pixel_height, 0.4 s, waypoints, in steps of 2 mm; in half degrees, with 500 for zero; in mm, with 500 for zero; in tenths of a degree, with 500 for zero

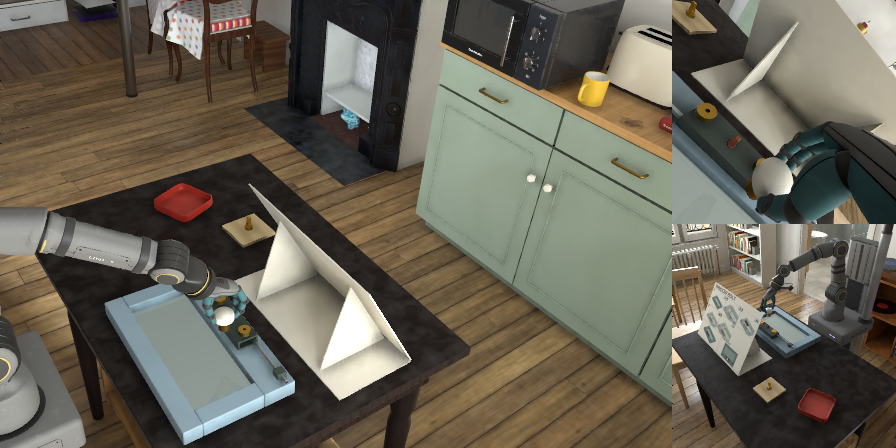R -146 978 1008, 0 100 0, 83 -1 56, 32, tips 12 17 105, 20 63 105, 6 62 105. Base. Camera 1851, 5 59 81, 100 -8 0

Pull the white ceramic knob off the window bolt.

R213357418499498500485t505540482i497478494m499479492
